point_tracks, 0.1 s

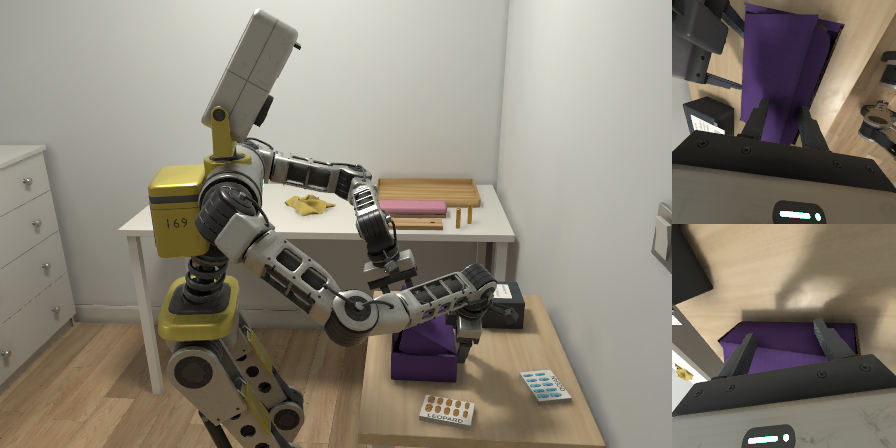R 278 264 1343, -3 71 71, -9 70 -70, 80. L 158 186 1357, 38 88 29, -92 32 23, 41. Base. Camera 1543, -3 -94 -35
0: (468.3, 308.1, 1.258)
1: (457.2, 322.0, 1.378)
2: (459.8, 359.4, 1.307)
10: (385.8, 259.5, 1.322)
11: (391.6, 308.6, 1.364)
12: (417.1, 301.0, 1.350)
base: (0.000, 0.000, 0.000)

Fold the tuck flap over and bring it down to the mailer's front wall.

0: (468.2, 308.3, 1.258)
1: (456.9, 322.2, 1.378)
2: (459.4, 359.6, 1.308)
10: (382.6, 268.0, 1.331)
11: (391.2, 316.5, 1.372)
12: (417.0, 307.2, 1.356)
